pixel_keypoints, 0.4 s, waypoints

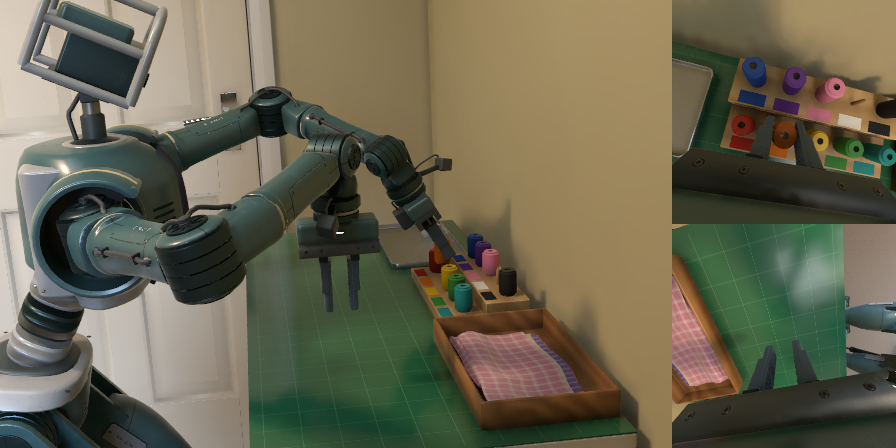R 7 109 1360, 6 96 26, -99 8 -8, 24. L 201 46 1772, 54 80 27, 11 25 -96, 27. Base. Camera 582, -6 -97 -25

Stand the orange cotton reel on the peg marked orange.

R499491500 L574464501610544509607540494
